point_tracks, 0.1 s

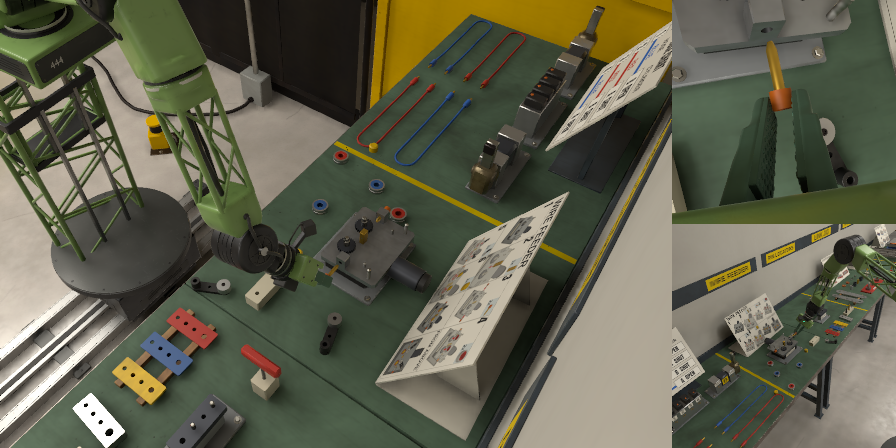R -20 118 1158, 57 35 74, 74 16 -65, 14. Base. Camera 1040, 1 -63 -77
0: (288.2, 263.5, 1.069)
1: (319.4, 278.8, 1.169)
2: (331.6, 282.6, 1.147)
base: (0.000, 0.000, 0.000)

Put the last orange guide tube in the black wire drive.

0: (292.3, 259.9, 1.073)
1: (324.9, 276.5, 1.169)
2: (332.1, 278.6, 1.156)
